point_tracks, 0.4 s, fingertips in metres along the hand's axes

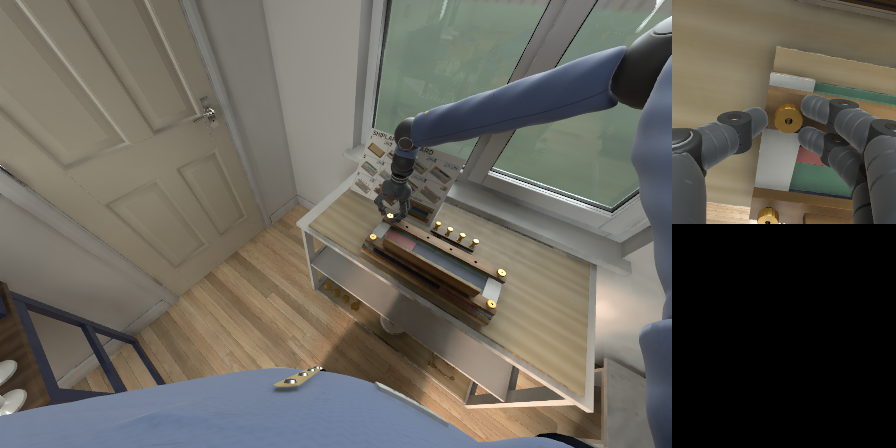R 223 -42 929, 0 64 76, 86 40 -33, 27, tips 0 -26 177, 15 24 178, -15 24 178. Base. Camera 1516, 0 -64 -76
0: (394.6, 191.2, 0.837)
1: (383.5, 210.8, 0.937)
2: (394.1, 215.1, 0.921)
3 thumb: (0.000, -0.026, 0.177)
4 index: (0.015, 0.024, 0.178)
5 middle: (-0.015, 0.024, 0.178)
base: (0.000, 0.000, 0.000)

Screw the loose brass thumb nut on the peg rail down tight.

0: (395.2, 191.7, 0.835)
1: (384.8, 214.7, 0.923)
2: (393.5, 212.4, 0.931)
3 thumb: (0.000, -0.021, 0.177)
4 index: (0.015, 0.019, 0.178)
5 middle: (-0.015, 0.020, 0.178)
